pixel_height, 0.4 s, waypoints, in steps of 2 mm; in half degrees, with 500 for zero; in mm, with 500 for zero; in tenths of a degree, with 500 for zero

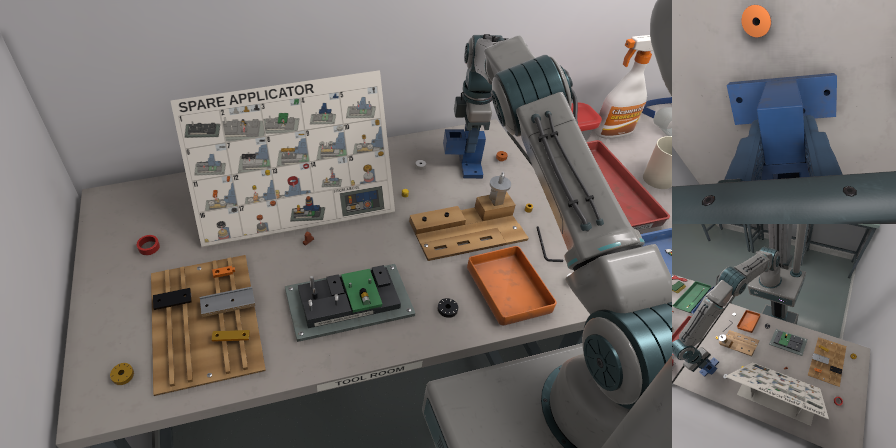R 290 812 1040, 0 100 -1, -4 -1 -100, 30. Base. Camera 1677, -2 72 69, 100 2 0

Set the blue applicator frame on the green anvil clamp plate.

R467121472500467500490
